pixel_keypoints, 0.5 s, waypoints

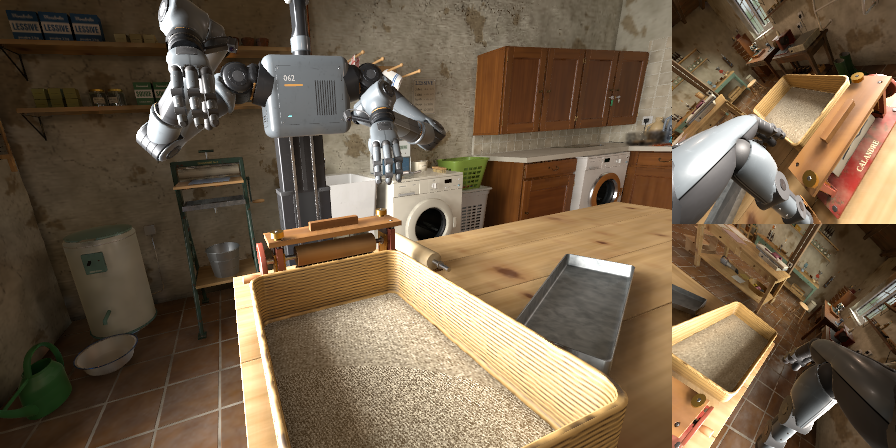R -234 -187 555, 6 96 28, 34 24 -91, 96, tips 17 -13 122, 29 106 123, 6 107 125, -18 107 121. L 112 -124 773, 6 96 28, 0 -28 96, 96, tips 17 13 122, 29 -106 123, 6 -107 125, -18 -107 121. Base. Camera 1163, -6 -96 -28

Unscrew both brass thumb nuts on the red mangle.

R377278539387382514391381564t500517502i498482501m500482500r502483500 L542385520541451505545461536t500484501i498518501m500518500r502518500 B500500500
